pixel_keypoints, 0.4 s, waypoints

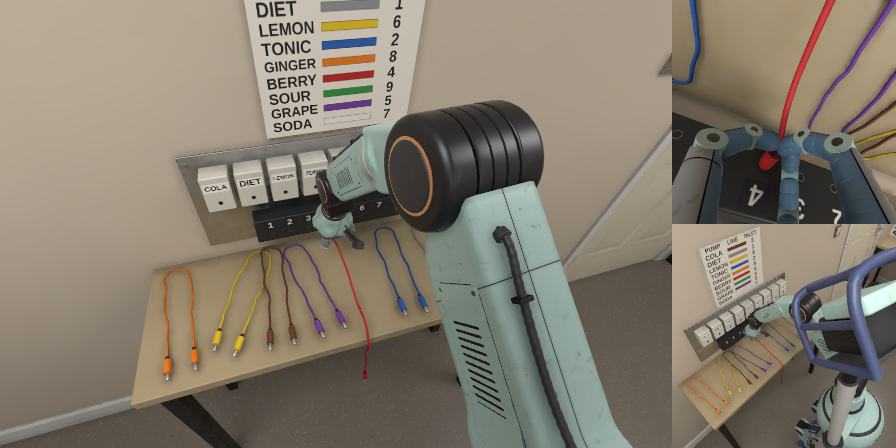R -17 35 834, -9 45 89, -98 12 -16, 0, tips 0 -12 133, 1 0 132, -2 9 132. Base. Camera 1515, 0 -72 -69

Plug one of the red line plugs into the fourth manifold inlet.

R496487505498512511485514508t500518486i479488478m516483480 B500500500
